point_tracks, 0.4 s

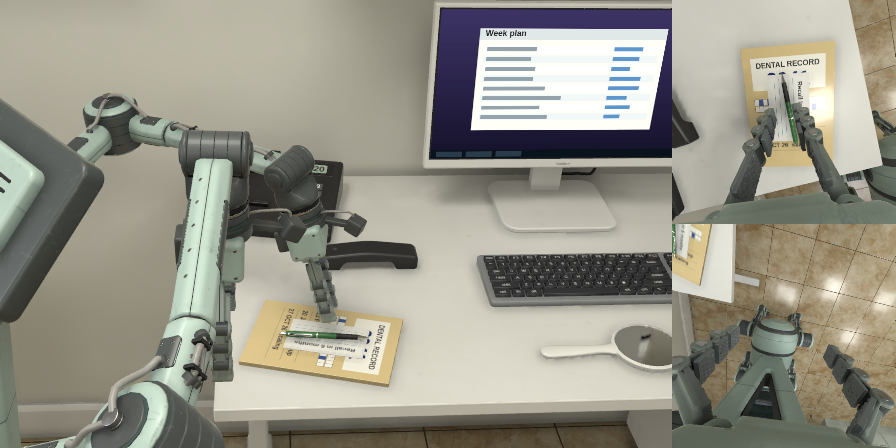R -128 136 1094, -3 85 53, 7 53 -85, 116. L -13 125 1498, 22 83 51, -5 53 -85, 26. Camera 971, 3 -85 -53
0: (219.6, 254.6, 1.031)
1: (224.9, 305.8, 1.152)
2: (221.3, 381.1, 1.037)
10: (308.7, 239.7, 1.437)
11: (325.8, 311.6, 1.478)
12: (327.3, 294.1, 1.517)

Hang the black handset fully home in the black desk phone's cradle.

10: (332.0, 192.8, 1.479)
11: (341.7, 271.5, 1.506)
12: (341.7, 242.2, 1.578)
